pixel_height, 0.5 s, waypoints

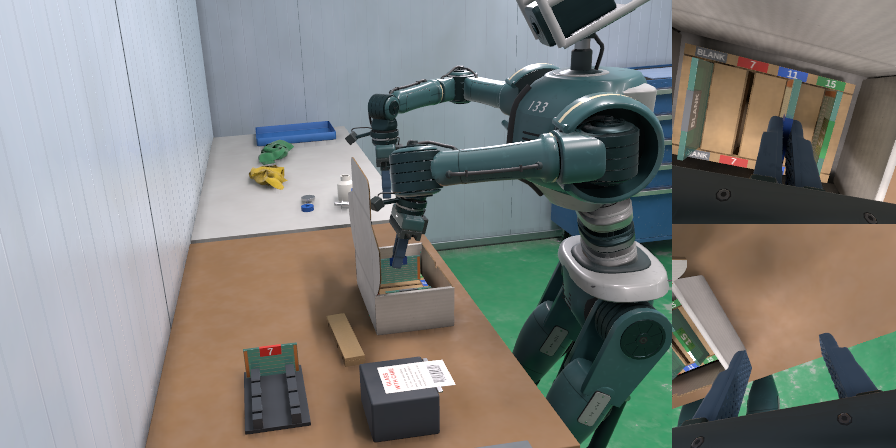R 97 490 1575, 0 100 -1, 4 1 100, 64. L 100 591 1351, -25 97 -4, -14 1 99, 5. Base. Camera 687, -2 34 94, 100 6 0

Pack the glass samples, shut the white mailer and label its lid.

R385189197 L396276058500501500495 B500500500
